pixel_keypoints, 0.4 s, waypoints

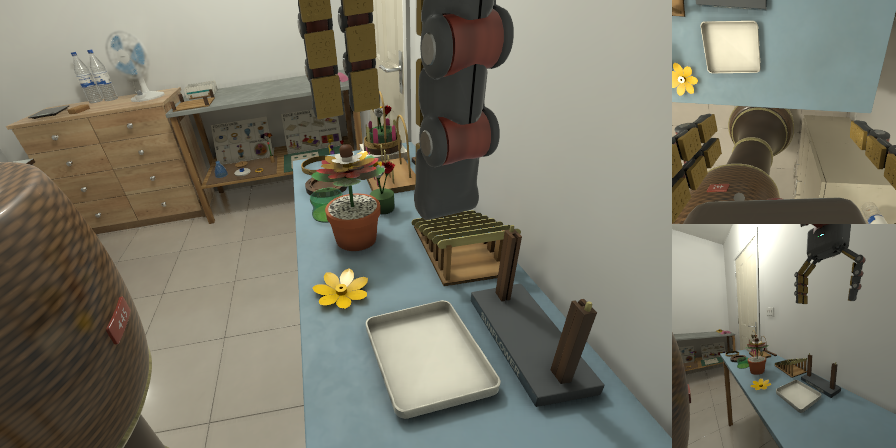R 24 -41 193, 12 84 54, 22 50 -84, 132. Camera 489, -12 -84 -54

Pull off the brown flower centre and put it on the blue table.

R521069601515334488579429712
